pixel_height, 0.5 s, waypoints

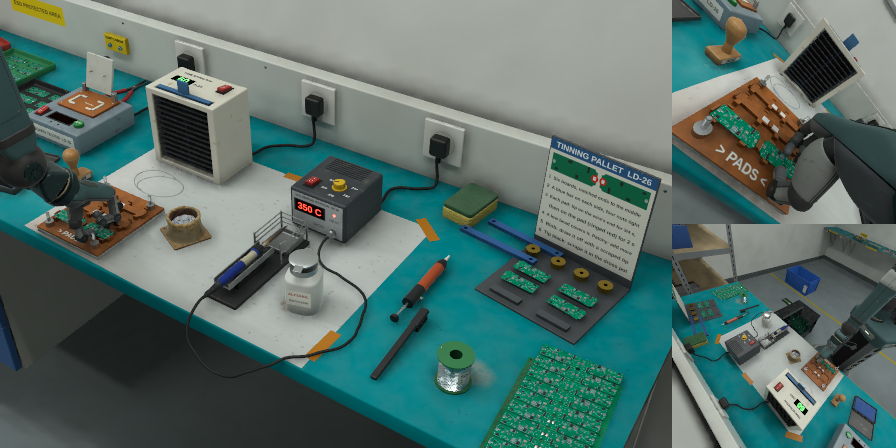R -418 901 1182, 5 100 -4, 61 0 79, 10, tips 17 29 106, 18 64 108, 6 44 70. Base. Camera 917, 0 60 80, 100 0 0

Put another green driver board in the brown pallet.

R100235014500500500504t500497501i500503500m500500500 B500500501
